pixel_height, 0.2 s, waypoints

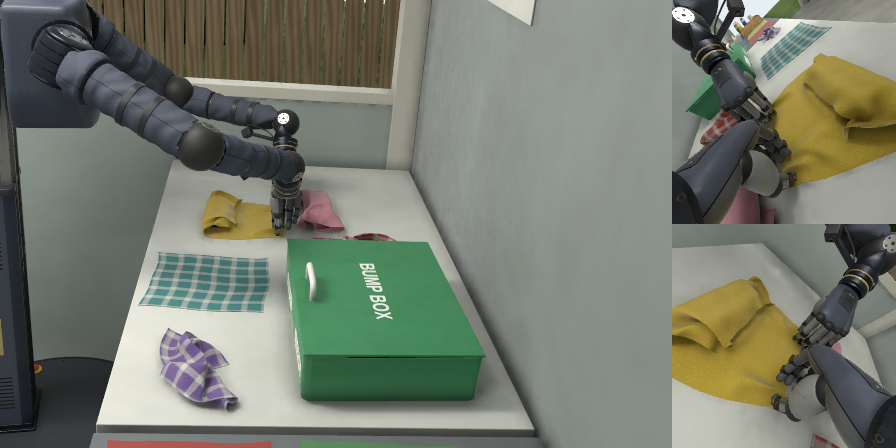R -80 816 1867, 0 100 -1, -8 1 100, 19, tips 15 29 125, 21 62 125, 4 64 125, -13 57 122, -27 62 109. L -89 817 2007, 0 100 0, -8 0 100, 19, tips 15 -29 124, 21 -64 125, 4 -61 125, -13 -63 121, -27 -59 109. Base. Camera 832, 3 39 92, 100 -8 0

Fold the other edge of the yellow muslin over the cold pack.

R277226013501500501485t500508500i500491500m500493500r500490499l500492500 L277206013500500501486t500492500i500506500m500507500r500506500l500508500 B500500500
